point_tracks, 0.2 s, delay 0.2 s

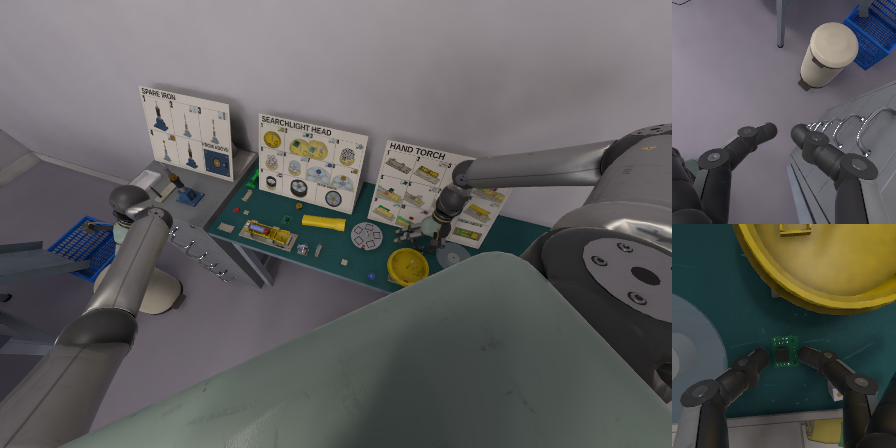R 314 84 810, -11 69 71, -95 -30 14, 25, tips 0 -23 145, 23 103 129, 0 20 147, -23 103 129. L -638 79 708, -51 60 61, -33 -80 50, 12, tips 0 16 145, 23 -102 129, 0 -14 146, -23 -101 131. Base. Head -23 57. Camera 748, 0 -54 -84
0: (436.2, 223.3, 0.724)
1: (428.0, 248.1, 0.807)
2: (415.5, 244.2, 0.813)
3: (0.000, -0.023, 0.145)
4: (0.023, 0.103, 0.129)
5: (0.000, 0.020, 0.147)
6: (-0.023, 0.103, 0.129)
10: (131.6, 225.6, 0.635)
11: (133.9, 243.8, 0.716)
12: (132.6, 252.5, 0.700)
13: (0.000, 0.016, 0.145)
14: (0.023, -0.102, 0.129)
15: (0.000, -0.014, 0.146)
16: (-0.023, -0.101, 0.131)
base: (0.000, 0.000, 0.000)
head: (-0.406, 1.002)

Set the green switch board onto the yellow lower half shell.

0: (436.2, 223.8, 0.725)
1: (426.2, 248.0, 0.809)
2: (417.3, 245.3, 0.813)
3: (0.000, -0.016, 0.145)
5: (0.000, 0.015, 0.147)
6: (-0.023, 0.102, 0.129)
10: (131.6, 225.7, 0.635)
11: (133.9, 243.9, 0.717)
12: (132.6, 252.5, 0.700)
13: (0.000, 0.015, 0.145)
16: (-0.023, -0.103, 0.128)
